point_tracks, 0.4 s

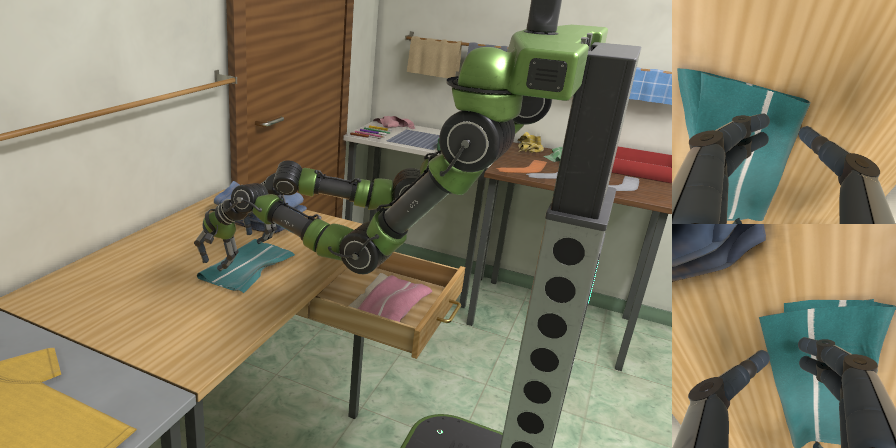R -241 31 1806, -22 85 48, 81 43 -39, 32, tips 0 -25 146, 12 24 147, -12 24 147. L -334 101 1643, -22 85 48, -94 -32 15, 32, tips 0 25 146, 12 -24 146, -12 -24 147. Base. Camera 1631, 5 -91 -41
0: (261.5, 198.6, 1.749)
1: (248.5, 229.4, 1.817)
2: (261.5, 236.9, 1.796)
3: (0.000, -0.025, 0.146)
4: (0.012, 0.024, 0.147)
5: (-0.012, 0.024, 0.147)
10: (218.8, 222.6, 1.585)
11: (204.7, 256.7, 1.647)
12: (221.9, 263.0, 1.639)
13: (0.000, 0.025, 0.146)
14: (0.012, -0.024, 0.146)
15: (-0.012, -0.024, 0.147)
base: (0.000, 0.000, 0.000)

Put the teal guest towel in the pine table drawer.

0: (262.0, 198.3, 1.747)
1: (249.0, 229.2, 1.815)
2: (262.0, 236.7, 1.795)
10: (219.4, 222.3, 1.584)
11: (205.1, 256.4, 1.645)
12: (222.5, 262.8, 1.637)
base: (0.025, 0.001, 0.000)
